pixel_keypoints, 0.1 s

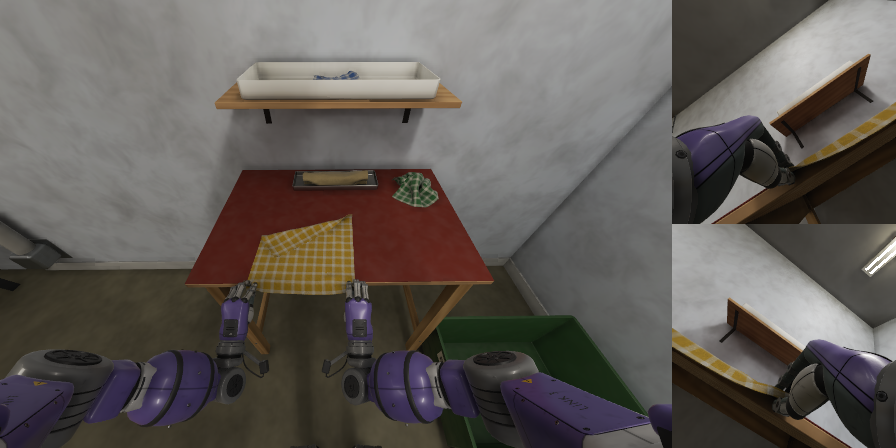R 44 179 630, 1 -46 89, 0 -89 -46, 8, tips 14 32 125, 21 54 127, 4 55 126, -12 56 122. L -236 180 632, 1 -46 89, 0 89 46, 0, tips 15 -37 126, 21 -50 125, 4 -53 127, -13 -47 122. Base. Head 0 46. Camera 582, 0 -70 -72

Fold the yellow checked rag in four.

R517648503514599499515590505t501503499i500496499m500495500r500495500 L399648501417597501415589501t502471489i498514494m501510495r500500500 B500500500
